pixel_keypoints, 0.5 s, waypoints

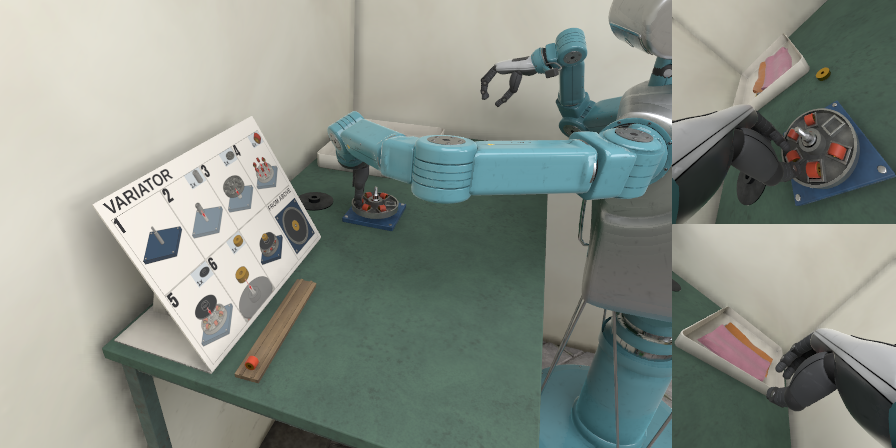R 430 -345 1307, -29 71 64, -79 -55 27, 24, tips 15 27 124, 21 66 125, 4 66 125. L 56 -65 1140, 0 86 50, -14 50 -86, 12, tips 15 -28 124, 15 -66 126, 6 -44 68. Base. Camera 565, 0 -86 -50

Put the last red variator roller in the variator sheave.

R677250500t500500500m500499500 L522378485521455482522445488t500500500i500500500m500500506
